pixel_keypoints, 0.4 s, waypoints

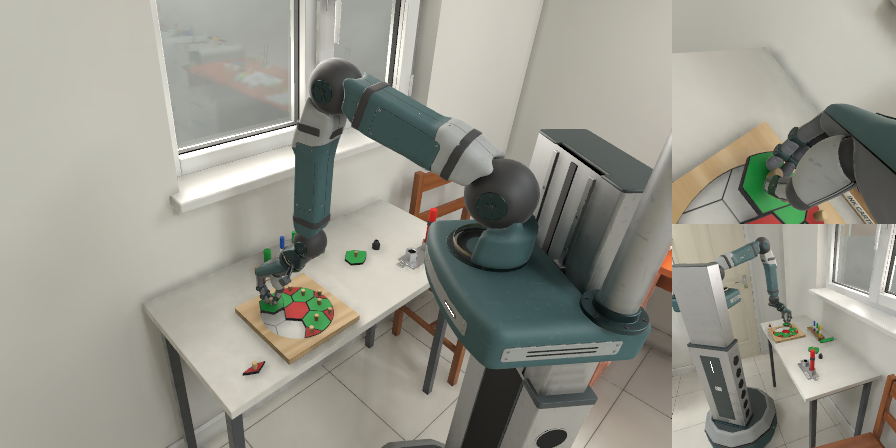R -165 191 1178, -2 87 50, -83 -29 47, 5, tips 15 37 124, 24 56 125, 7 57 125. Base. Camera 859, 4 -85 -52

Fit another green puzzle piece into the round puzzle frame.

R434562506439621507433617504t500503499i499498500m500499500 B500500500
